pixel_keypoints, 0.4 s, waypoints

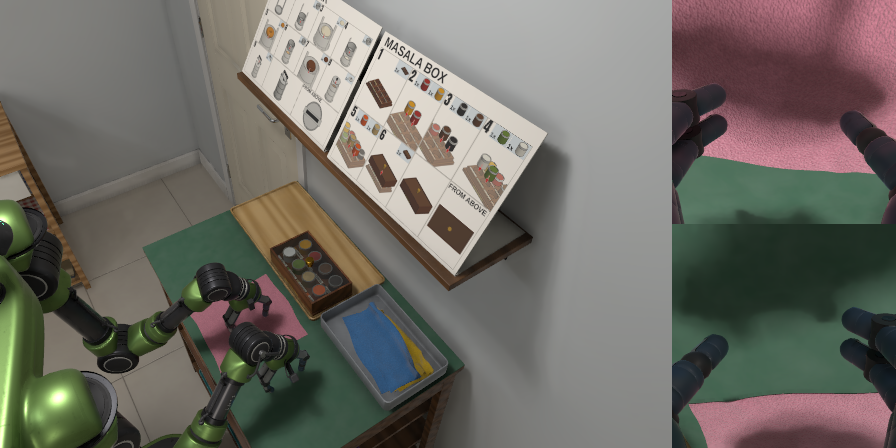R -131 391 1404, 0 68 73, -85 39 -36, 77, tips 0 -48 145, 12 46 147, -12 46 147. L -240 269 1518, 0 69 72, 83 -40 39, 77, tips 0 48 145, 12 -46 147, -12 -47 147. Base. Camera 1343, 0 -69 -72

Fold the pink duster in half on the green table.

R443685503465707503429736501t500500500i500501500m500501500 L407601504429627504396653502t500500500i500499500m500500500 B500589499
